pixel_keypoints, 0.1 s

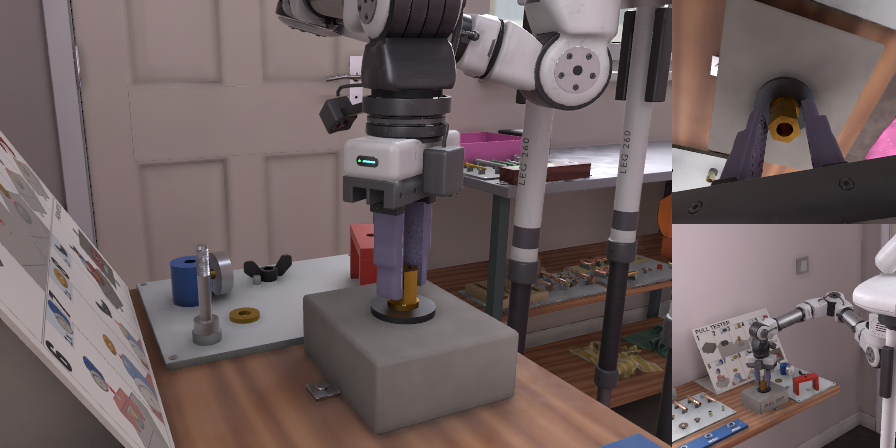R 57 45 508, 1 97 26, 59 -21 78, 31. Camera 256, 0 -97 -25

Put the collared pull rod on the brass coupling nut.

R569365498550589498580563499
